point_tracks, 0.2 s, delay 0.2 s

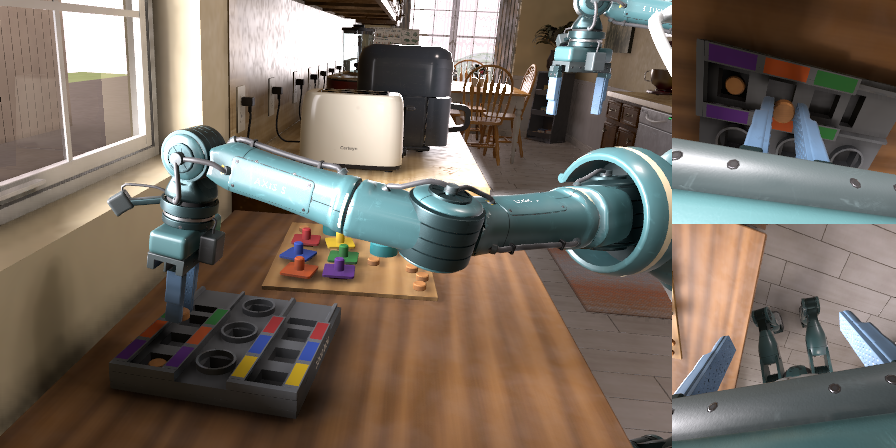R 493 -238 1226, -4 95 30, 92 -8 39, 110. L -204 109 777, -17 93 33, 20 -29 94, 22. Base. Camera 416, 4 -95 -30
0: (583.5, 46.9, 1.190)
1: (549.2, 107.6, 1.201)
2: (597.2, 107.3, 1.251)
10: (187.2, 221.1, 0.738)
11: (185.8, 299.8, 0.797)
12: (171.5, 313.3, 0.758)
base: (0.000, 0.000, 0.000)

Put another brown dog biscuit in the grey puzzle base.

0: (583.5, 46.9, 1.190)
1: (549.3, 107.6, 1.201)
2: (597.3, 107.3, 1.251)
10: (184.5, 227.0, 0.738)
11: (181.9, 306.1, 0.795)
12: (168.4, 318.7, 0.758)
